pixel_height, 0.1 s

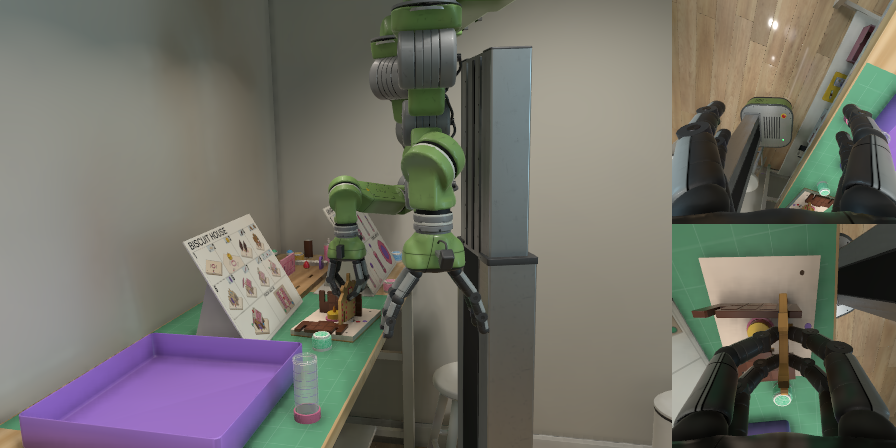R 17 409 1405, 0 100 2, 93 0 -38, 3, tips 19 -9 146, 18 9 146, -18 9 146, -18 -9 146. L 143 306 865, 0 100 0, -100 0 -5, 126, tips 18 74 147, 18 -74 147, -18 -74 147, -18 74 147. Base. Camera 496, -1 16 99, 100 3 0

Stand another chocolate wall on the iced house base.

R347288100501500499497t500513494i500481491m500480491r500519491 L432323189500500500500 B500500500
